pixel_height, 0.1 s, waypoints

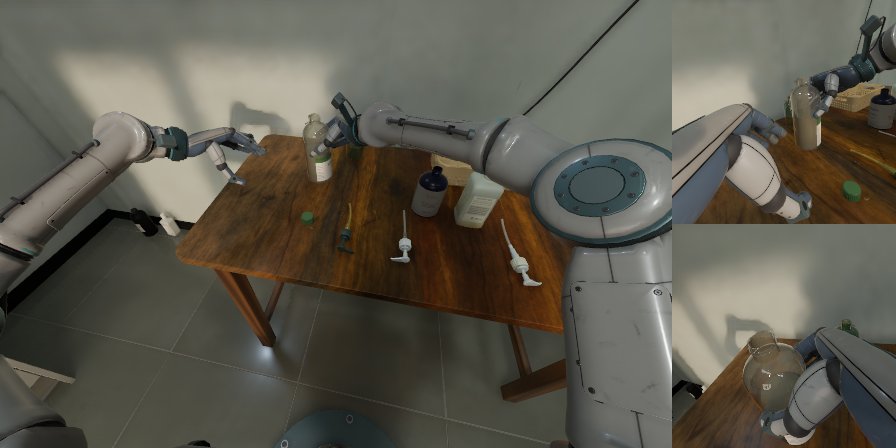R -47 340 597, -75 64 13, 16 -1 99, 64, tips 13 8 123, 21 88 123, 4 85 123, -12 83 120, -28 83 106. L -197 340 501, 63 78 -1, -39 30 -87, 76, tips 15 -2 122, 21 -93 122, 4 -93 123, -13 -94 120, -28 -93 103. Camera 493, 0 73 68, 100 0 0

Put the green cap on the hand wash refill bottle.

R326145166500500500486t504548483i500476500m500483497r501493500l500500500 L260170140499498517501t500500500i500500500m500500500r500500499l500500500
